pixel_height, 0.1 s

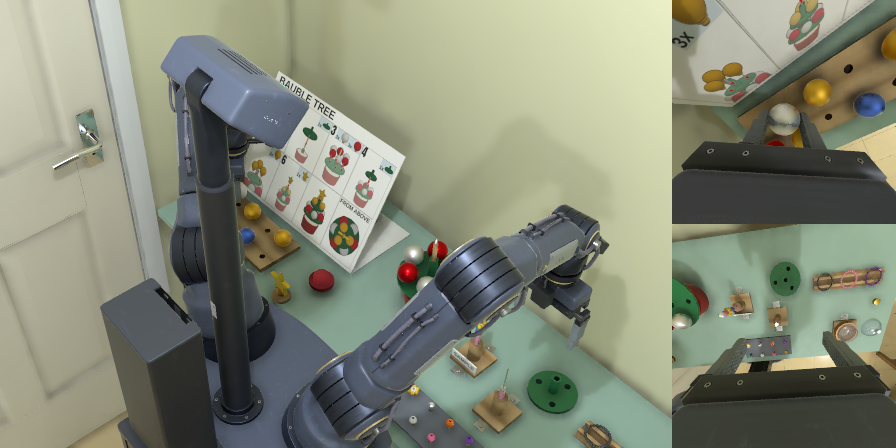R 387 1217 1000, 0 100 0, 64 0 -77, 110. L -212 1436 1573, 1 100 0, 4 0 -100, 43. Base. Camera 1497, 1 70 71, 100 -2 0

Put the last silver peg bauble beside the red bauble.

R545320280500500500500 L240176108500502500490 B500500500
